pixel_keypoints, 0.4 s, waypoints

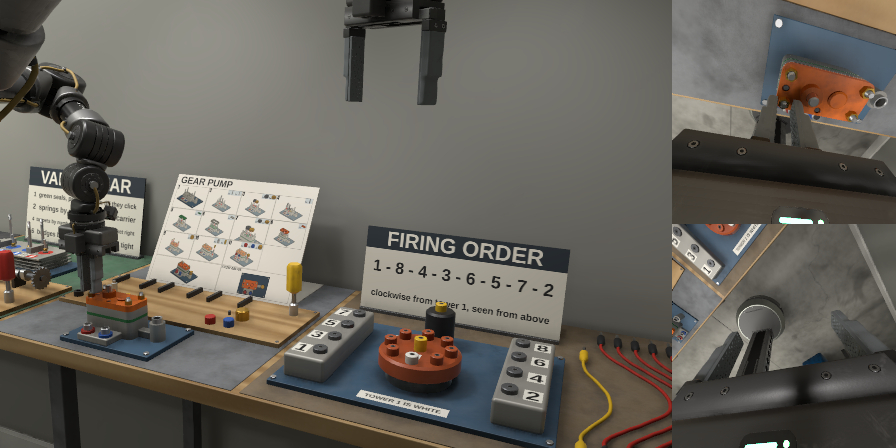R 59 -148 666, -3 98 22, 61 19 -77, 110. L -489 123 1182, -3 98 21, 92 11 -37, 17. Camera 484, 3 -98 -22

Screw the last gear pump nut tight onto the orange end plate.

R556139497515301498593305497 L253501499267586514245591484
